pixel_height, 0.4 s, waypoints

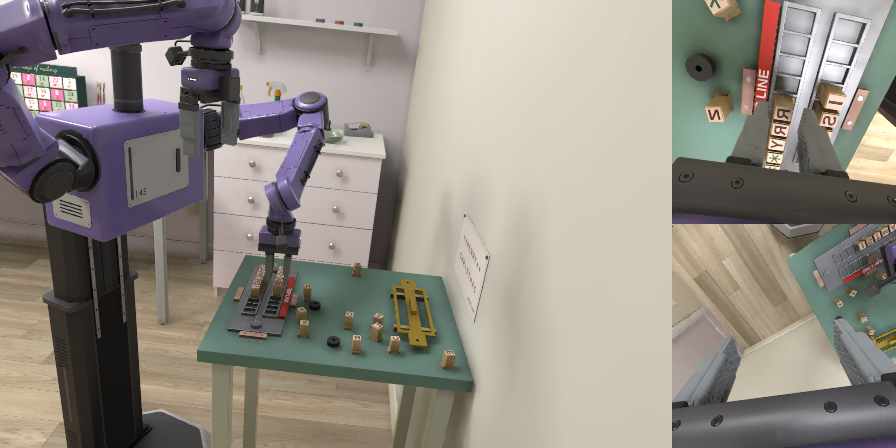R -193 214 843, 0 100 0, 40 0 92, 94. L -86 596 1097, 0 100 0, -100 0 6, 31. Base. Camera 666, 4 38 93, 100 -10 0

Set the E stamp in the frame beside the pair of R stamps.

R210142452 L277274074500500500500 B500500500
